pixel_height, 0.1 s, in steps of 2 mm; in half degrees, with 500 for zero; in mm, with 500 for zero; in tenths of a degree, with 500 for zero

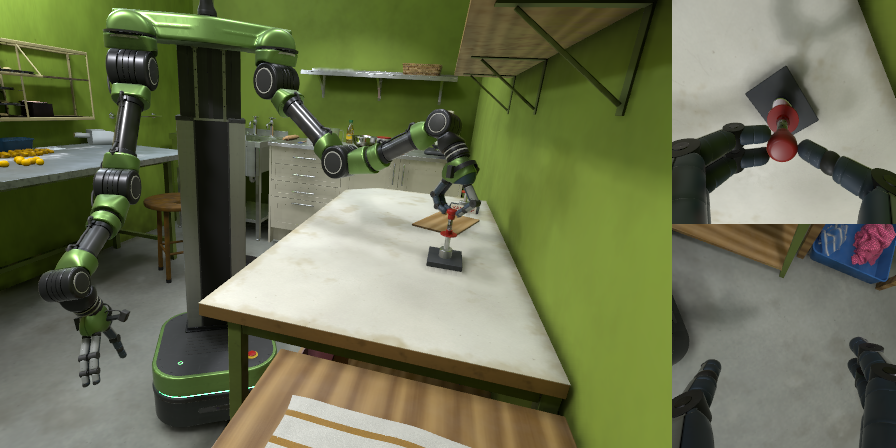R -525 651 785, 27 94 -22, 6 -24 -97, 126, tips 0 -75 146, 12 74 147, -12 74 147. L 323 254 948, 0 100 0, 57 0 -82, 24, tips 0 21 129, 12 -20 130, -12 -20 130. Base. Camera 1236, 2 30 95, 100 -7 0

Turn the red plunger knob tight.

R107364293500500500500 L451214491500547500482t500495498i500504499m500504499 B500500500
